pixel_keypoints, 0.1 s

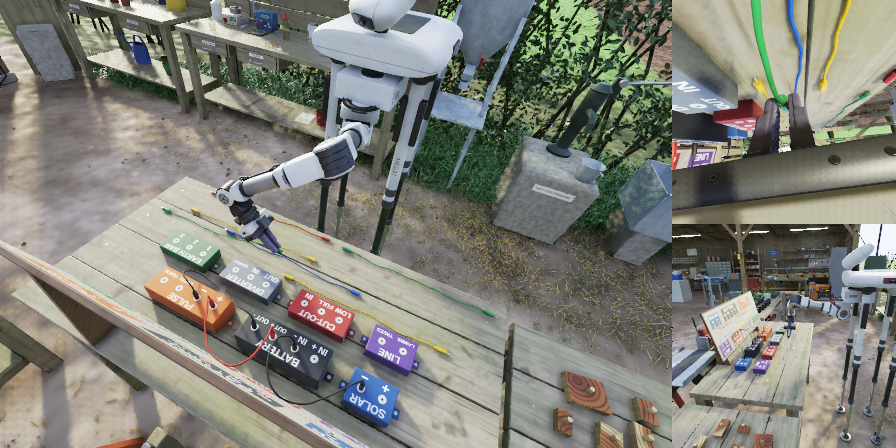R -201 78 1008, 55 77 32, 38 -58 73, 11. Base. Camera 854, 9 -70 -71

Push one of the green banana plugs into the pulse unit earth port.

R421474454440522469442517463 B500500500
